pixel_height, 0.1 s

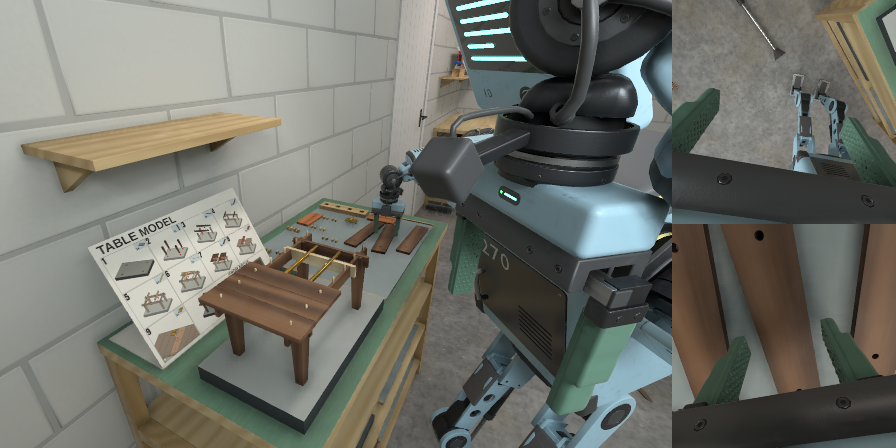R 194 578 1163, 0 100 0, 94 0 -35, 65. L 130 181 207, 0 100 0, -23 0 97, 110. Base. Camera 621, 1 43 90, 100 -1 0

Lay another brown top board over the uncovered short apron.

R385231038 L504324440
